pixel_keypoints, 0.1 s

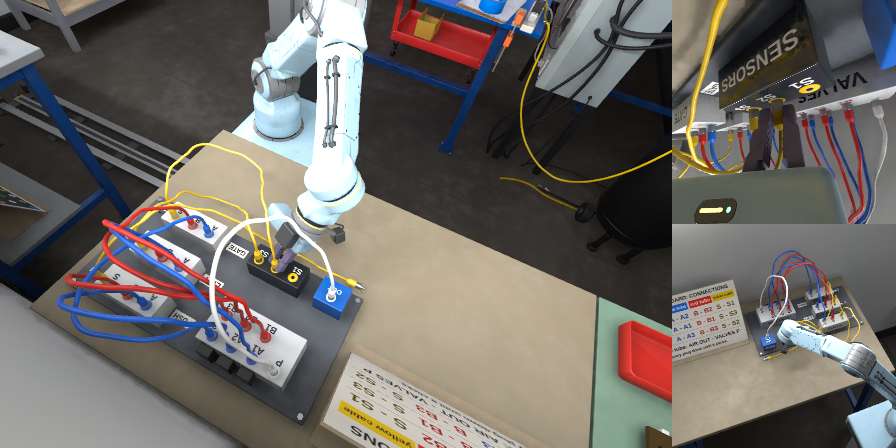R -105 74 647, -54 74 41, 62 68 -40, 12. Camera 665, 9 -56 -82

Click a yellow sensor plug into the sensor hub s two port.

R476487500437545505450571495
